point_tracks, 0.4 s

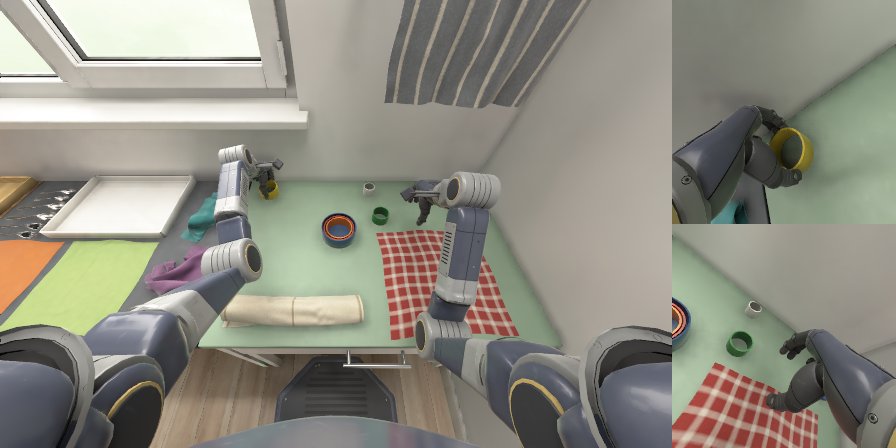R 232 -40 643, 0 55 83, 0 -83 55, 65, tips 14 7 124, 24 87 126, 6 87 126, -10 40 66, -22 39 60. L -254 -139 839, 0 61 79, 0 79 -61, 63, tips 15 -8 125, 24 -85 126, 6 -86 125, -10 -40 59, -21 -40 54. Base. Head 0 53. Camera 1420, 0 -60 -80
0: (430.5, 179.1, 0.543)
1: (418.8, 221.3, 0.620)
2: (412.8, 197.5, 0.667)
3: (0.014, 0.007, 0.124)
4: (0.024, 0.087, 0.126)
5: (0.006, 0.087, 0.126)
6: (-0.010, 0.040, 0.066)
7: (-0.022, 0.039, 0.060)
10: (258.4, 159.1, 0.743)
11: (265.1, 193.8, 0.814)
12: (269.2, 178.4, 0.864)
13: (0.015, -0.008, 0.125)
14: (0.024, -0.085, 0.126)
15: (0.006, -0.086, 0.125)
16: (-0.010, -0.040, 0.059)
17: (-0.021, -0.040, 0.054)
base: (0.000, 0.000, 0.000)
head: (0.002, 0.919)

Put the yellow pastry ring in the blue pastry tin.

0: (430.5, 179.1, 0.543)
1: (418.8, 221.4, 0.620)
2: (412.9, 197.5, 0.667)
3: (0.015, 0.007, 0.124)
5: (0.006, 0.088, 0.126)
7: (-0.021, 0.039, 0.060)
10: (258.6, 153.3, 0.716)
11: (265.7, 188.2, 0.790)
12: (269.2, 175.4, 0.831)
13: (0.016, -0.027, 0.123)
14: (0.023, -0.076, 0.125)
15: (0.006, -0.077, 0.124)
16: (-0.010, -0.042, 0.056)
17: (-0.021, -0.041, 0.052)
